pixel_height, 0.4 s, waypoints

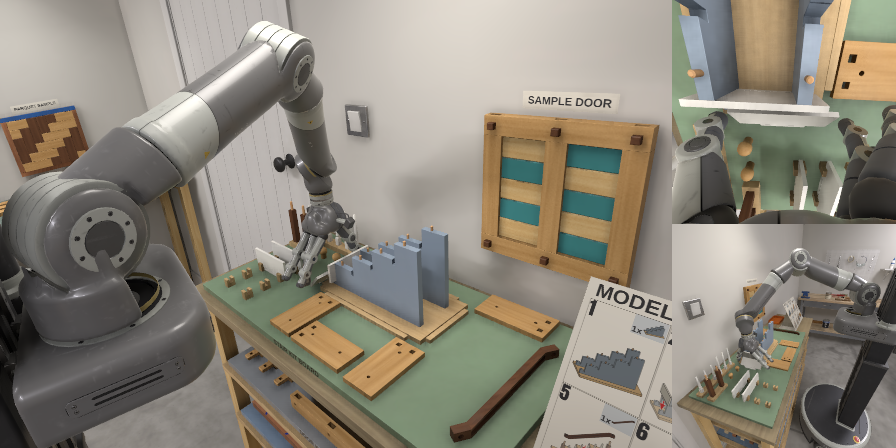R -73 582 1050, 3 100 -4, -75 0 -66, 152, tips 0 -90 176, 30 124 157, 0 88 178, -30 125 157. Base. Camera 647, -4 41 91, 99 11 0

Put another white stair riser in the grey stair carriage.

R332267054500500500500t500499500i500501499m500500500r500500500 B500500500
